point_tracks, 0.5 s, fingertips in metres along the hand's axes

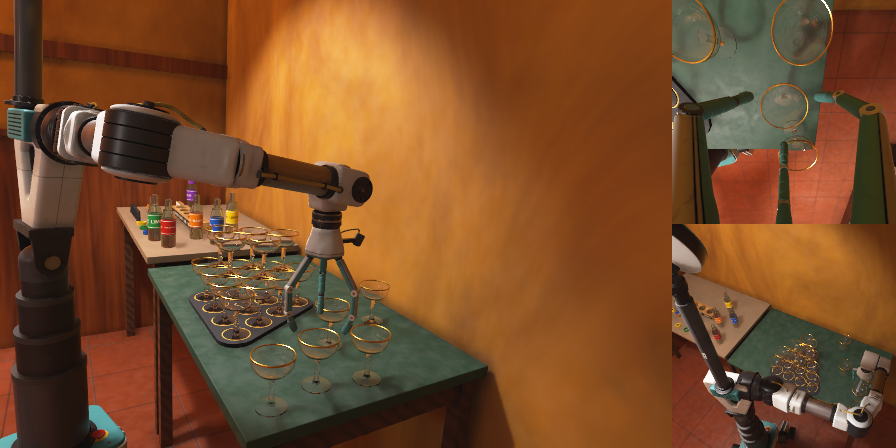R -33 202 923, -7 98 21, 2 21 -98, 104, tips 0 -58 199, 50 29 199, -50 29 199. Base. Camera 534, 7 -98 -20
0: (322.7, 265.1, 0.898)
1: (319.4, 308.6, 0.984)
2: (318.5, 333.8, 0.863)
3 thumb: (0.000, -0.058, 0.199)
4 index: (0.050, 0.029, 0.199)
5 middle: (-0.050, 0.029, 0.199)
base: (0.000, 0.000, 0.000)

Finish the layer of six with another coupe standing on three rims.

0: (321.4, 283.0, 0.906)
1: (318.2, 324.9, 0.990)
2: (317.1, 351.5, 0.872)
3 thumb: (0.000, -0.055, 0.199)
4 index: (0.048, 0.027, 0.199)
5 middle: (-0.047, 0.028, 0.199)
